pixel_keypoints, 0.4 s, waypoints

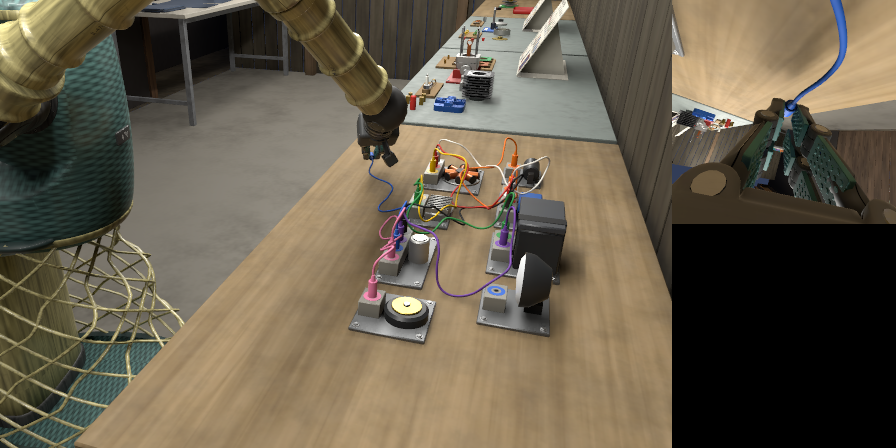R 80 -175 1333, -5 18 98, -100 4 -5, 12. Base. Camera 501, 0 -90 -44

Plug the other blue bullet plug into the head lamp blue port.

R538290424536338427527341426 B500500501
